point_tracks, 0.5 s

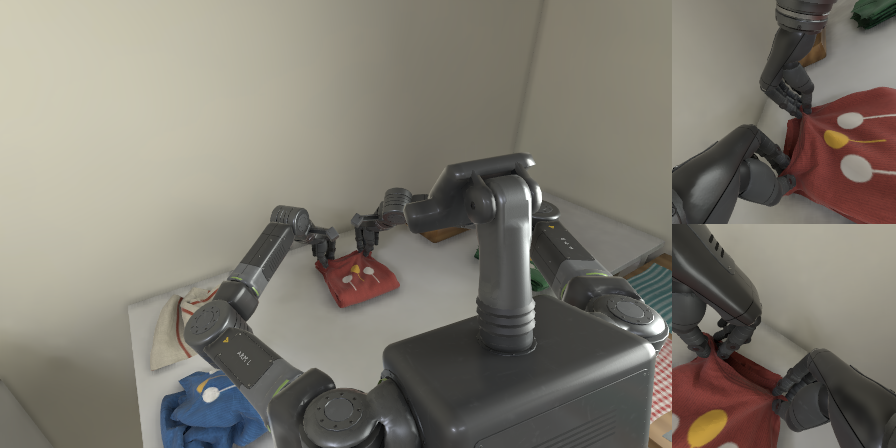R 81 76 1098, -4 85 52, -45 -48 75, 0, tips 16 36 124, 22 52 126, 2 49 125, -13 50 122, -29 52 110. L -24 104 1060, 10 84 54, -48 52 -71, 1, tips 15 -37 124, 21 -53 126, 6 -52 126, -13 -50 122, -28 -52 110. Base. Camera 675, -5 -86 -51
0: (366.3, 213.3, 1.035)
1: (364.8, 251.2, 1.090)
2: (361.2, 247.5, 1.105)
3: (0.016, 0.036, 0.124)
4: (0.022, 0.052, 0.126)
5: (0.002, 0.049, 0.125)
6: (-0.013, 0.050, 0.122)
7: (-0.029, 0.052, 0.110)
10: (321.1, 224.5, 0.996)
11: (324.6, 262.8, 1.053)
12: (328.3, 258.4, 1.067)
13: (0.015, -0.037, 0.124)
14: (0.021, -0.053, 0.126)
15: (0.006, -0.052, 0.126)
16: (-0.013, -0.050, 0.122)
17: (-0.028, -0.052, 0.110)
base: (0.000, 0.000, 0.000)

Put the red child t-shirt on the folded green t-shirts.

0: (366.5, 213.3, 1.035)
1: (368.8, 255.3, 1.075)
2: (357.8, 243.7, 1.121)
3: (0.015, 0.019, 0.124)
4: (0.021, 0.075, 0.125)
5: (0.004, 0.075, 0.125)
6: (-0.012, 0.075, 0.121)
7: (-0.028, 0.076, 0.110)
10: (321.0, 224.5, 0.995)
11: (320.7, 267.2, 1.038)
12: (331.7, 254.3, 1.082)
13: (0.015, -0.019, 0.124)
14: (0.021, -0.076, 0.126)
15: (0.004, -0.075, 0.126)
16: (-0.013, -0.075, 0.122)
17: (-0.027, -0.077, 0.109)
